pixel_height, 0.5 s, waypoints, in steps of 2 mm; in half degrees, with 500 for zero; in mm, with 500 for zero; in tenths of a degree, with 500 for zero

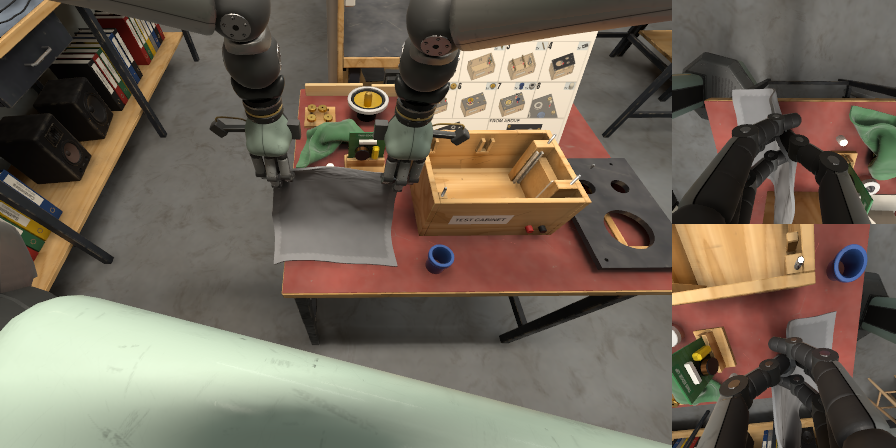R 120 446 386, -1 100 -1, -5 -1 -100, 0, tips 0 -2 142, 23 -7 142, 0 14 150, -23 -6 142. L -115 450 398, -1 100 -1, 7 1 100, 0, tips 0 3 144, 23 9 142, 0 -13 149, -23 6 143. Base. Camera 1404, 0 85 53, 100 0 0

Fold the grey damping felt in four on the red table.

R393180464514501499500t500515491i500500500m500479491r500499499 L281177463514500499500t500483490i500500499m500520492r500502499 B500500500
